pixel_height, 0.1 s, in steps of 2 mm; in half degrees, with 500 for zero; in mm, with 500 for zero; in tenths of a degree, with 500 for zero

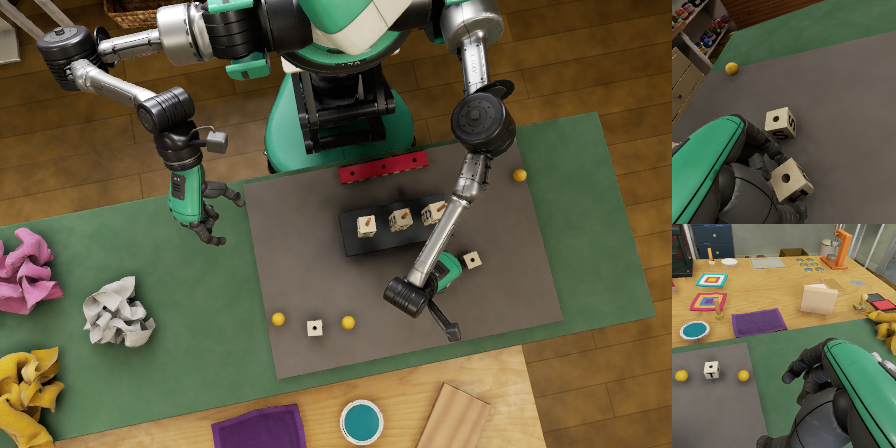R -188 816 118, 46 86 -20, -40 0 -92, 38, tips 15 10 125, 15 83 125, 6 44 74, -10 41 66, -21 40 59. L 235 1032 20, 12 98 -14, -72 -1 -69, 24, tips 15 -19 124, 15 -74 126, 6 -44 74, -10 -40 66, -21 -39 59. Base. Camera 1865, 0 99 14, 100 0 0

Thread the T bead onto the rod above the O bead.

R228220525500500500499t500500500i500499500m500500499r500500500l500500499 L442279416500500500493t500496500i500507500m500500500r500500500l500500500 B500500500
